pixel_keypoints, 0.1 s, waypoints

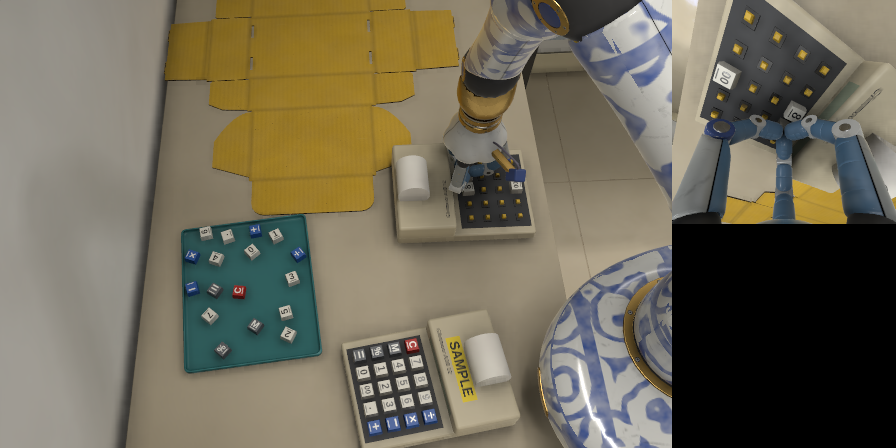R 206 -78 1099, 4 47 88, -100 6 2, 3, tips 0 -11 132, 9 5 132, -7 4 131. Base. Camera 974, -4 -47 -88

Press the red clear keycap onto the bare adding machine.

R639359501634425501622426501t500504498i496498497m504497497 B500500500
